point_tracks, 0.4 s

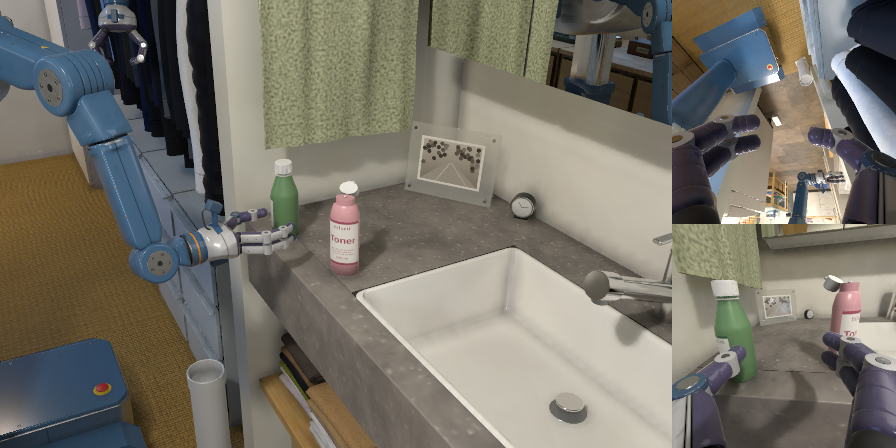R -118 -2 1240, 82 -28 49, 57 37 -74, 84, tips 0 -51 145, 12 50 146, -12 50 146. L -553 -407 1694, 4 100 9, 99 -4 10, 46, tips 0 32 130, 12 -31 131, -12 -31 131. Camera 1495, 0 -89 -45
0: (214.0, 240.9, 1.181)
1: (259.1, 212.4, 1.278)
2: (286.6, 232.6, 1.202)
3: (0.000, -0.051, 0.145)
4: (0.012, 0.050, 0.146)
5: (-0.012, 0.050, 0.146)
10: (116.6, 16.7, 1.684)
11: (132.9, 64.3, 1.697)
12: (106.3, 64.8, 1.691)
13: (0.000, 0.032, 0.130)
14: (0.012, -0.031, 0.131)
15: (-0.012, -0.031, 0.131)

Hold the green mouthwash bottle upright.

0: (210.0, 239.4, 1.190)
1: (236.3, 208.6, 1.303)
2: (276.0, 223.1, 1.248)
10: (116.6, 16.7, 1.684)
11: (132.8, 64.3, 1.698)
12: (106.4, 64.8, 1.691)
14: (0.012, -0.031, 0.130)
15: (-0.012, -0.031, 0.130)
